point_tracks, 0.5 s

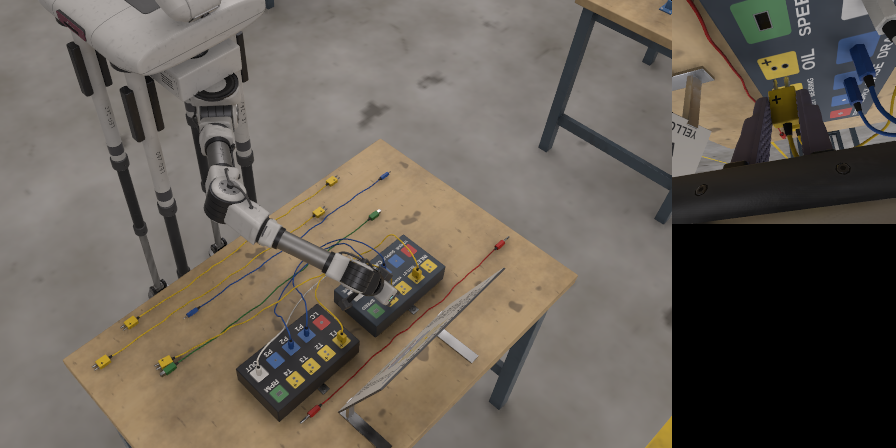R 137 173 1853, 40 23 89, -69 -56 45, 23. Base. Camera 1649, 1 -64 -77
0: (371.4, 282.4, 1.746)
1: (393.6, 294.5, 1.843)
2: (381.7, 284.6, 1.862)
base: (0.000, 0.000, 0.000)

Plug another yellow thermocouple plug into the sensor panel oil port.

0: (372.1, 285.0, 1.755)
1: (390.3, 294.3, 1.858)
2: (384.7, 289.7, 1.867)
